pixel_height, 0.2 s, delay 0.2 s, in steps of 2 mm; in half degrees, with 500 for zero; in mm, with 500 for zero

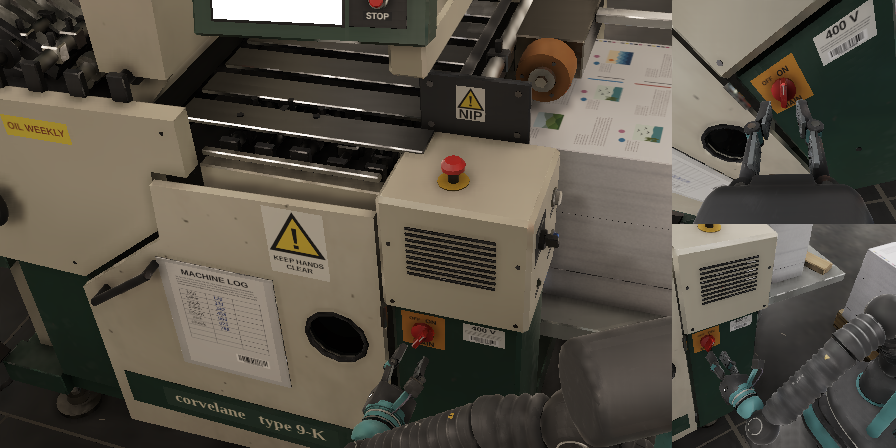R 19 1206 1117, 38 0 93, 80 50 -32, 32. Camera 1850, -6 62 78, 100 9 0

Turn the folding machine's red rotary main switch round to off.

R412355322500500500500
